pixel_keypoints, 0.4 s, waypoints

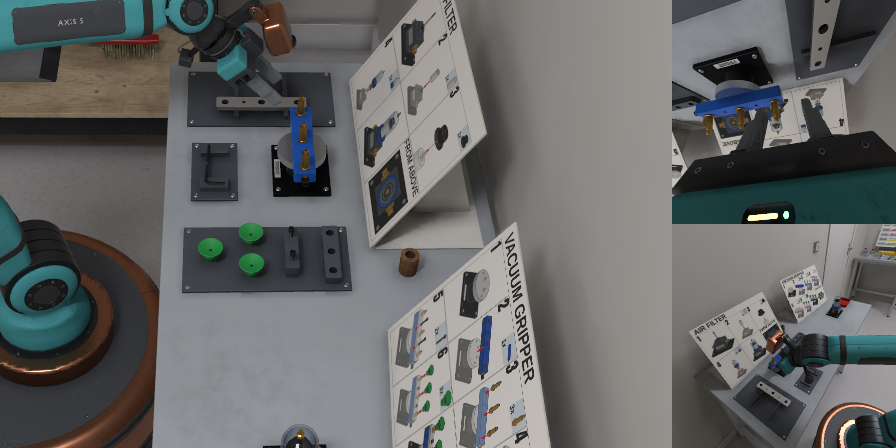R -107 -236 1892, 61 50 61, -6 -74 67, 48. Camera 1370, 7 -67 -74

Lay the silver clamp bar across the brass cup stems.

R373235548418314548417276546
